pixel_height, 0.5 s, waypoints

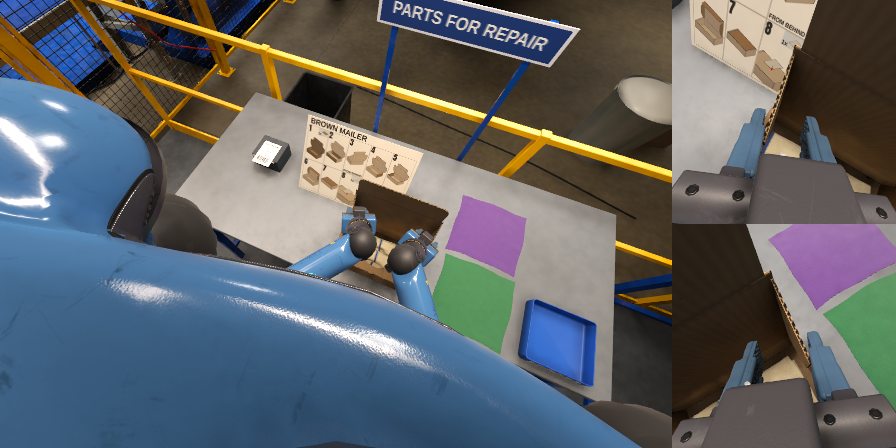R 275 755 274, 51 71 49, 69 0 -72, 47. L 67 755 367, 3 71 71, 100 0 -4, 38. Base. Camera 962, 0 92 40, 100 0 0

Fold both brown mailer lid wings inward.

R425239206500500500516 L356211206500500500526 B500500500
